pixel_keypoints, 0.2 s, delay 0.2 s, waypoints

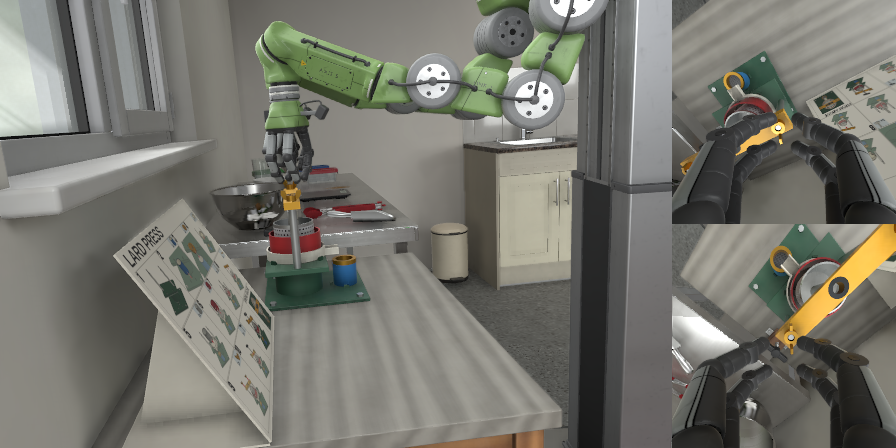R -116 -142 1261, 8 98 21, -64 21 -74, 29, tips 19 -23 146, 18 22 147, -18 23 147, -18 -22 147. L -89 -99 1054, 8 97 21, -41 22 -89, 16, tips 19 15 147, 18 -16 146, -18 -16 146, -18 16 146. Base. Camera 399, -7 -98 -21

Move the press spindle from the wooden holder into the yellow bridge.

R444363560451431560446434559t500500500i500500500m500500500r500500500 L462340458465433461472430457t500500500i500500500m500501500r500500500 B500500500
